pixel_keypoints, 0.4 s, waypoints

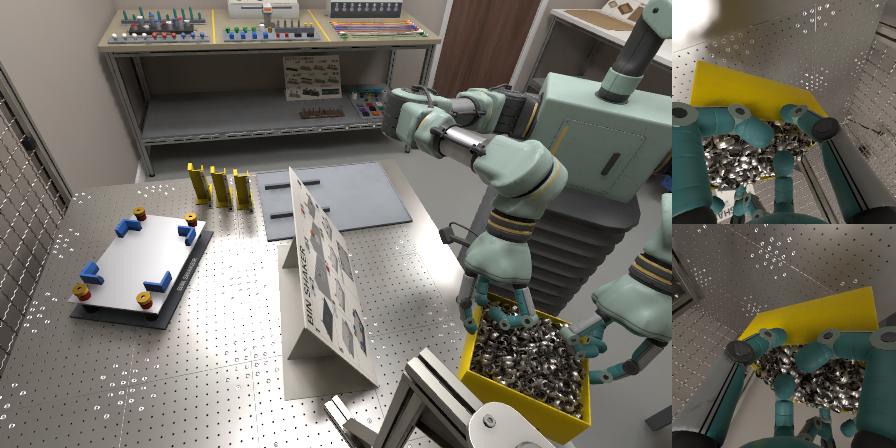R 219 156 578, -17 94 31, 96 9 25, 13, tips 0 -5 149, 17 10 108, -16 10 108. L 365 210 534, -30 89 35, 55 46 -70, 13, tips 0 4 149, 17 -9 108, -16 -10 108. Base. Camera 767, 6 -72 -69

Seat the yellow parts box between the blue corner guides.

R671540492637647486661647493t500529478i500500500m500500500 L793602505760721495728686513t500471479i500500500m500500500 B500500500
